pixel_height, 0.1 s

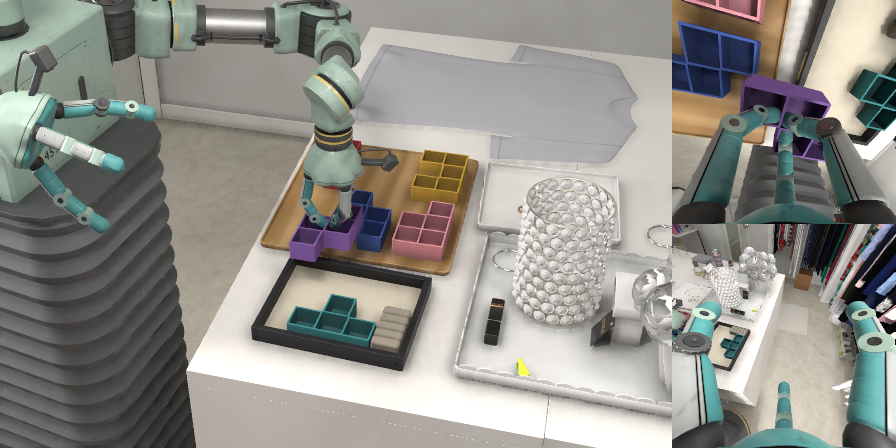R -252 619 947, 91 39 -13, -27 33 -90, 142, tips 0 -82 147, 71 41 147, -71 41 147. L -10 964 1312, -1 100 -2, 47 -2 -88, 4, tips 0 4 144, 12 -5 145, -12 -5 145. Base. Camera 1059, 0 59 80, 100 1 0

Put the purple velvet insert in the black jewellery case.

R117166440500500500500 L316244094498501500496t500493496i487506492m514506492 B500500500
